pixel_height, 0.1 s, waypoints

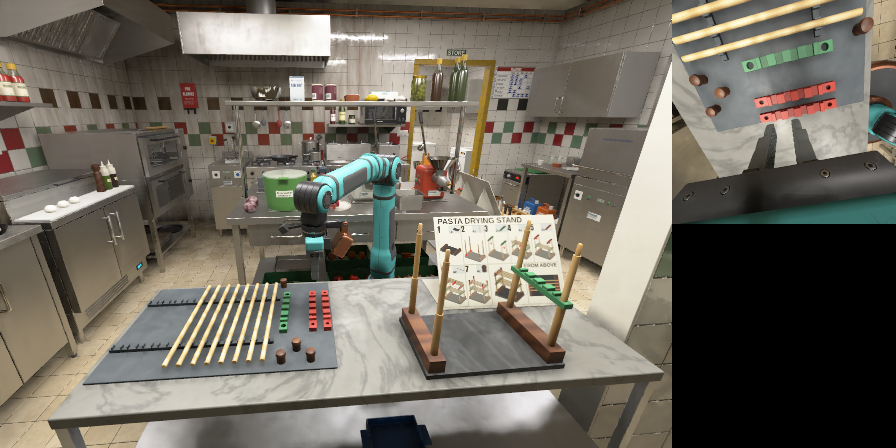R -60 430 777, 0 100 0, -9 0 100, 22. Base. Camera 589, 0 34 94, 100 0 0

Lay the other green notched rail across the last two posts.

R287290083500500501500 B501499500
